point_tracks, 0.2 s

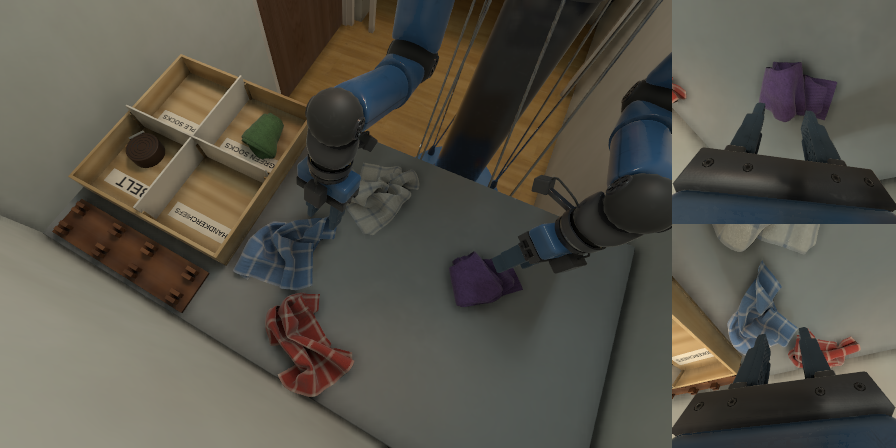R -22 -18 629, -9 55 83, 82 52 -25, 39. L 324 68 612, -26 42 87, 94 -9 32, 48. Base. Camera 731, -4 -37 -93
0: (328.3, 169.7, 0.530)
1: (311.0, 205.6, 0.637)
2: (336.3, 221.5, 0.622)
10: (569.4, 234.9, 0.508)
11: (526.4, 258.1, 0.623)
12: (497.7, 262.7, 0.601)
base: (0.000, 0.000, 0.000)

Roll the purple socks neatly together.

0: (328.3, 169.6, 0.530)
1: (311.0, 205.6, 0.636)
2: (336.3, 221.4, 0.621)
10: (544.6, 241.2, 0.518)
11: (515.0, 261.8, 0.633)
12: (482.1, 267.3, 0.618)
